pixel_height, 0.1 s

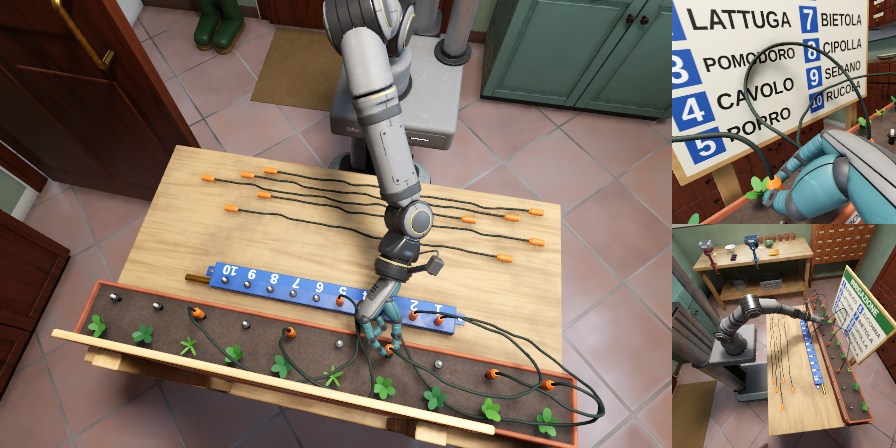R 57 727 106, 31 57 -76, -92 -3 -40, 3, tips 13 29 104, 13 51 105, 6 38 52. Base. Camera 892, -4 91 42, 100 4 0

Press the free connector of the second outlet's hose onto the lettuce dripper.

R389346154496501502497t500510497i502490497m500499501 B500500500
